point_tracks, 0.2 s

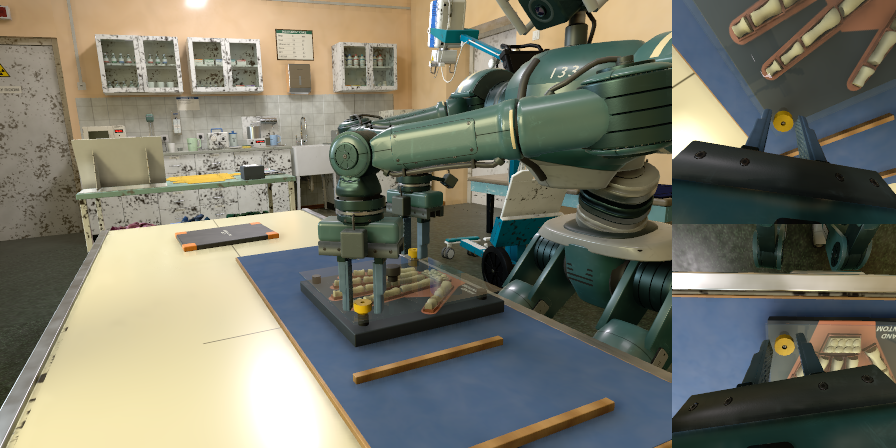R 157 52 888, 4 98 20, 59 14 -80, 34. L 39 111 631, 4 98 20, 95 2 -32, 34. Base. Camera 1034, -4 -98 -21
0: (412.8, 189.6, 0.864)
1: (403.6, 246.7, 0.910)
2: (423.2, 251.7, 0.867)
10: (359.5, 218.6, 0.607)
11: (381.0, 302.8, 0.622)
12: (344.2, 299.9, 0.639)
base: (0.000, 0.000, 0.000)

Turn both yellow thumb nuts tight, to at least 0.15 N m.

0: (412.6, 189.6, 0.864)
1: (400.2, 248.0, 0.900)
2: (426.3, 250.3, 0.876)
10: (359.2, 218.7, 0.607)
11: (380.8, 299.5, 0.634)
12: (343.5, 303.2, 0.627)
